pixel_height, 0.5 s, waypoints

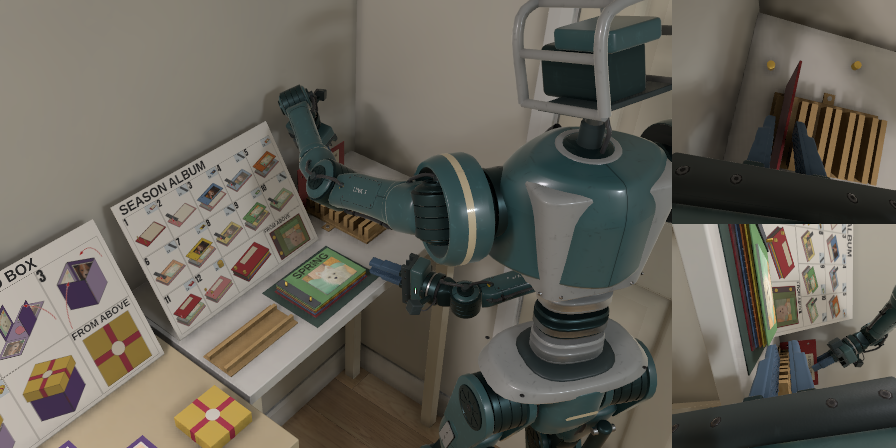R 84 1110 1266, -85 2 52, -8 -99 -8, 13. L -33 1034 1584, 28 90 33, 77 -1 -64, 22. Base. Camera 1155, 0 62 79, 100 0 0

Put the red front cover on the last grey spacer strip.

L323155121500500500478 B500500500
